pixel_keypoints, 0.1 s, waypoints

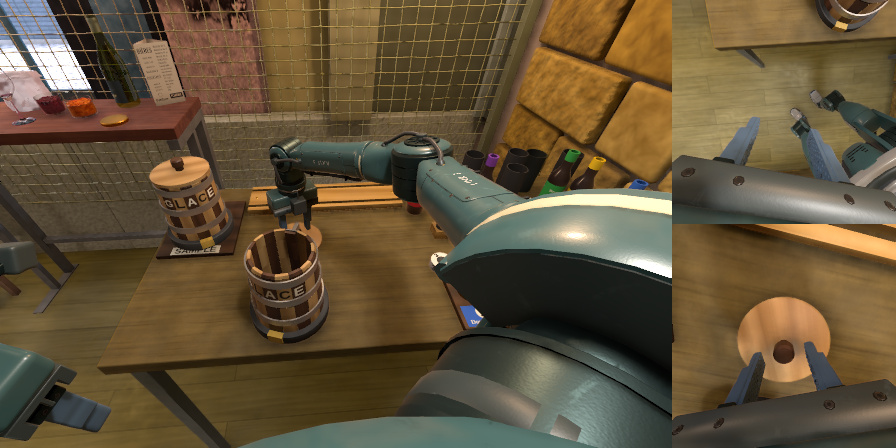R -102 11 766, 0 75 66, 87 -32 37, 51. L -263 178 289, 3 67 74, 98 14 -17, 60. Base. Head -43 41. Camera 1425, 0 -75 -66

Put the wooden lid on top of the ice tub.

R455452509447516509472502508 L121715502264787503196757502 B500500500 E501500
